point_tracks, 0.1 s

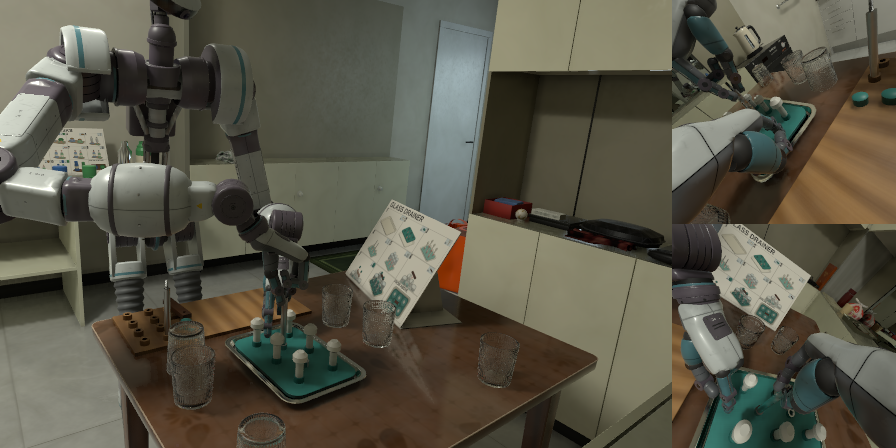R -115 161 1081, -5 97 25, 95 -3 30, 0, tips 11 49 153, 33 66 155, 9 55 88. L -157 244 1239, -7 98 21, -14 -21 97, 0, tips 45 -95 117, 40 -136 150, 8 -50 80. Base. Camera 572, 7 -97 -24
0: (284.7, 243.5, 1.051)
1: (279.1, 295.2, 1.078)
2: (287.9, 294.5, 1.084)
3: (0.011, 0.049, 0.153)
4: (0.033, 0.066, 0.155)
5: (0.009, 0.055, 0.088)
10: (276.1, 273.4, 1.214)
11: (273.7, 316.5, 1.249)
12: (273.9, 319.6, 1.229)
13: (0.045, -0.095, 0.117)
14: (0.040, -0.136, 0.150)
15: (0.008, -0.050, 0.080)
base: (0.000, 0.000, 0.000)

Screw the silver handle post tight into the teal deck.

0: (285.1, 244.3, 1.051)
1: (279.5, 295.9, 1.077)
2: (288.3, 295.3, 1.084)
3: (0.021, 0.054, 0.151)
4: (0.029, 0.062, 0.152)
10: (275.9, 278.1, 1.213)
11: (273.9, 319.7, 1.254)
12: (274.1, 323.3, 1.235)
13: (0.045, -0.096, 0.117)
14: (0.038, -0.126, 0.153)
